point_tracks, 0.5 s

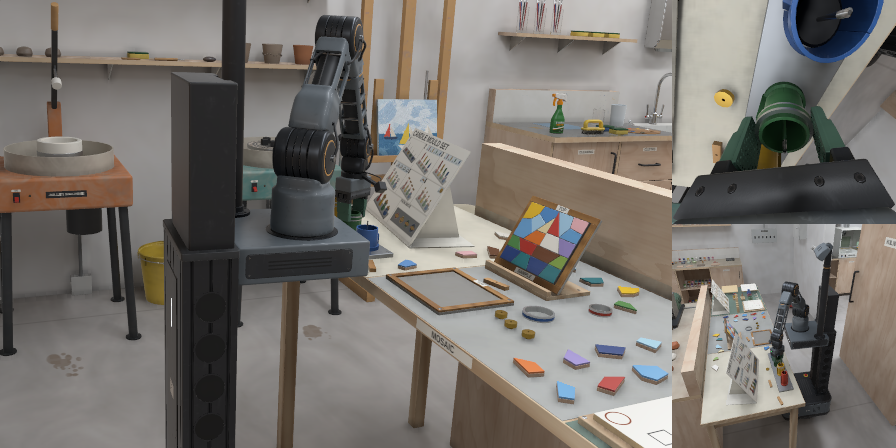R 42 -27 1988, -6 97 25, -59 17 -79, 59. Base. Camera 1426, 5 -96 -27
0: (353.2, 169.4, 1.958)
1: (358.5, 210.8, 2.019)
2: (342.0, 215.5, 1.957)
base: (0.000, 0.000, 0.000)

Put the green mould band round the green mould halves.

0: (353.3, 169.5, 1.958)
1: (359.6, 210.5, 2.024)
2: (340.8, 215.9, 1.953)
